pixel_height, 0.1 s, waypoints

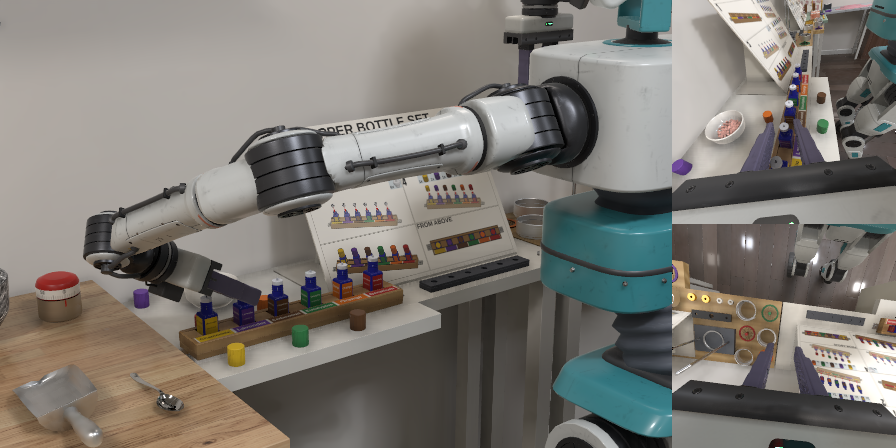R 363 292 1693, 0 100 0, -84 0 -55, 38. L -150 492 1283, 56 53 64, 75 0 -66, 36. Base. Camera 554, -1 29 96, 100 2 0

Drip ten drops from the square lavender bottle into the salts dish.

R535106261500500500500 L240292061501500500500 B500500500
